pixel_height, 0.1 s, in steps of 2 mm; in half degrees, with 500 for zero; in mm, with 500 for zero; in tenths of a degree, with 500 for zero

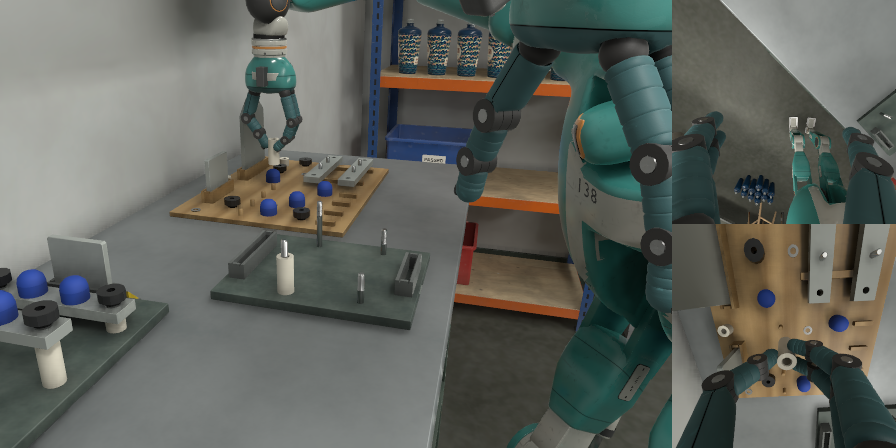R -111 226 982, 0 100 1, 96 0 -27, 9, tips 0 -14 145, 12 12 146, -12 14 146. L 121 104 280, 0 100 0, -42 0 91, 126, tips 0 75 145, 12 -74 147, -12 -74 147. Base. Camera 1180, 1 36 93, 100 -2 0

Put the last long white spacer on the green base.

R278131491500500500491t500510496i500492497m500490497 L556217538 B500500500
